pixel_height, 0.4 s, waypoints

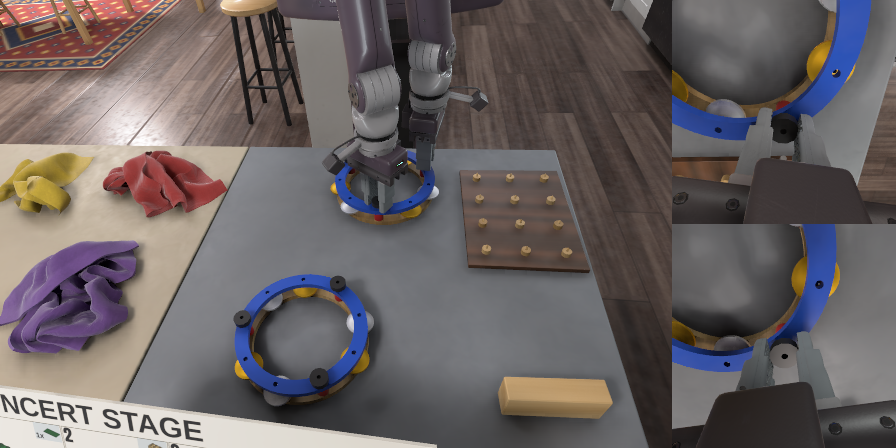R 23 536 580, -1 100 1, 72 1 -69, 25. L 126 542 697, 0 100 0, 34 0 94, 23. Base. Camera 592, -7 71 70, 99 10 0

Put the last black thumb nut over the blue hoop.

R377199055500414499488 L424158050500500500490
